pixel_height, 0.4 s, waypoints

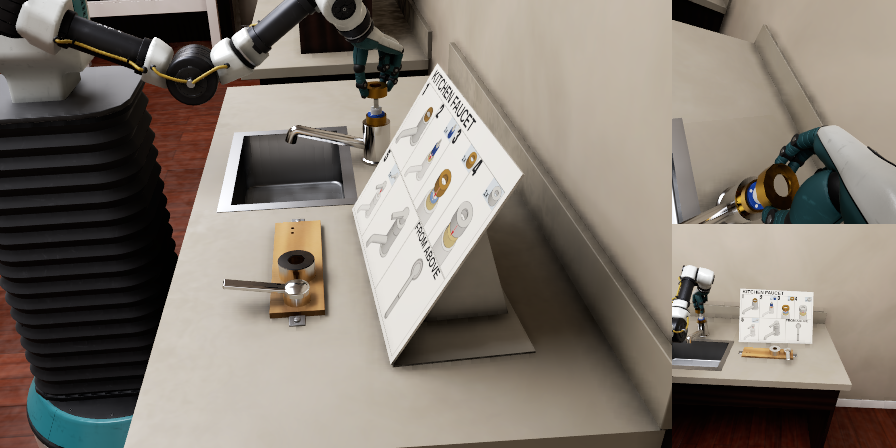R 59 449 1307, 0 100 2, 73 -2 68, 42, tips 16 18 124, 25 75 125, 6 75 125, -11 43 56, -22 42 51. Base. Camera 608, -2 50 86, 100 4 0

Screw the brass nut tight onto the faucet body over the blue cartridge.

R375104122499500498485t502521495i498489498m500490497r500500500l500500500 B500500500
